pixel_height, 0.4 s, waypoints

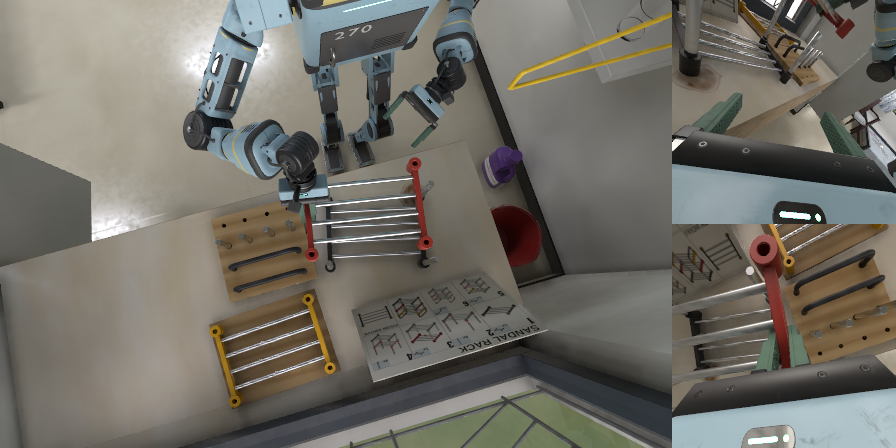R -74 958 176, 5 87 -49, -99 0 -11, 14. L 186 1078 457, -67 24 -70, -73 -38 57, 110. Base. Camera 1190, -1 99 16, 100 1 0

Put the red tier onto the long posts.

R307216233500500498487 L400129113500500500500 B490536485
